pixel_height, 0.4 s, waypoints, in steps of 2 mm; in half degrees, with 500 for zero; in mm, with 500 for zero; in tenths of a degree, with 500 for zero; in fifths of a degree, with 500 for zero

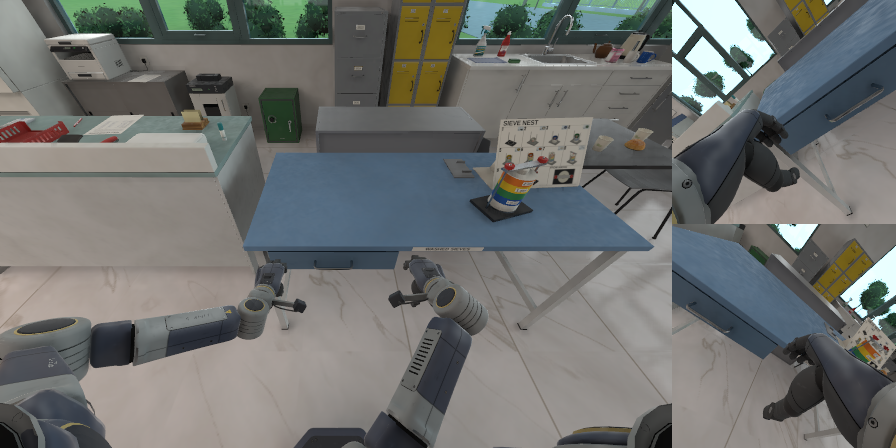R 206 586 366, 0 97 24, 1 -24 97, 87, tips 14 -4 124, 21 98 125, 4 98 125, -13 98 122, -28 98 106. L -171 671 432, 0 92 40, 0 40 -92, 49, tips 15 -15 124, 21 -79 125, 4 -79 125, -13 -80 122, -27 -82 110. Base. Head 0 44. Camera 1479, 0 70 72, 100 0 0

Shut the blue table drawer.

R410283447499500500509t500496500i500504500m500505500r500506500l500503499 L277281418499500500519t500511500i500489500m500489500r500490500l500490498 B500500500
